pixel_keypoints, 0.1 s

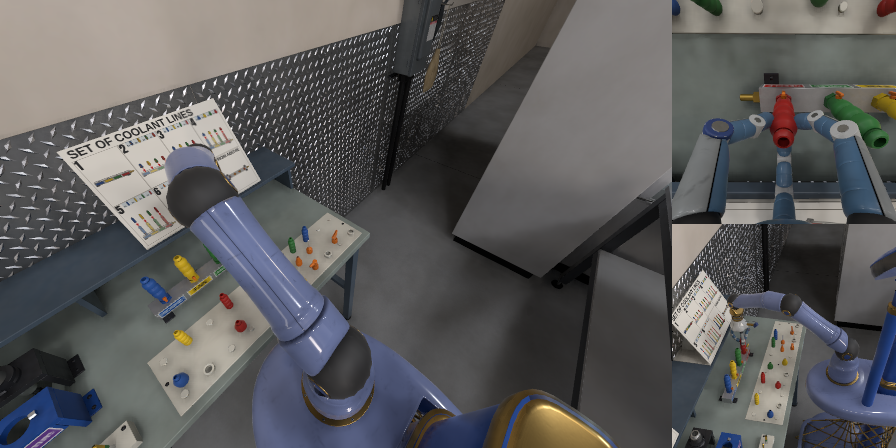R -340 7 812, 4 70 71, -93 28 -22, 23, tips 0 -21 145, 17 11 145, -14 9 143. Base. Camera 729, 0 -67 -74

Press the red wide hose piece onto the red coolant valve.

R383459498401499496392503500t500527485i468480476m528483478 B500500500
